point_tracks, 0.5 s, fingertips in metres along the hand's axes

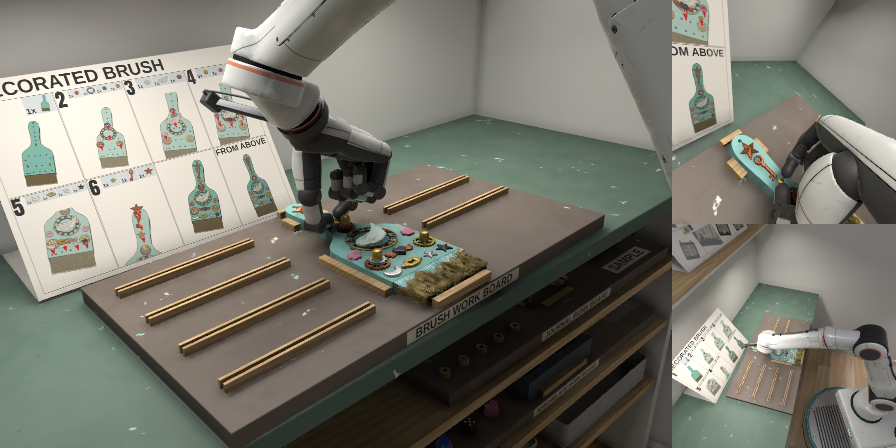R -1 2 892, 5 90 44, 58 -39 72, 2, tips 24 50 154, 25 83 157, 10 64 89, -14 61 79, -31 59 72. Base. Camera 1205, -4 -91 -41
0: (329.5, 145.7, 0.839)
1: (329.9, 227.3, 0.884)
2: (338.8, 221.3, 0.900)
3 thumb: (0.024, 0.050, 0.154)
4 index: (0.025, 0.083, 0.157)
5 middle: (0.010, 0.064, 0.089)
6 ring: (-0.014, 0.061, 0.079)
7 little: (-0.031, 0.059, 0.072)
base: (0.000, 0.000, 0.000)

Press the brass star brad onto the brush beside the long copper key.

0: (329.0, 142.2, 0.838)
1: (327.7, 225.7, 0.878)
2: (340.8, 217.0, 0.902)
3 thumb: (0.024, 0.042, 0.154)
4 index: (0.024, 0.092, 0.157)
5 middle: (0.010, 0.063, 0.095)
6 ring: (-0.014, 0.058, 0.083)
7 little: (-0.030, 0.057, 0.076)
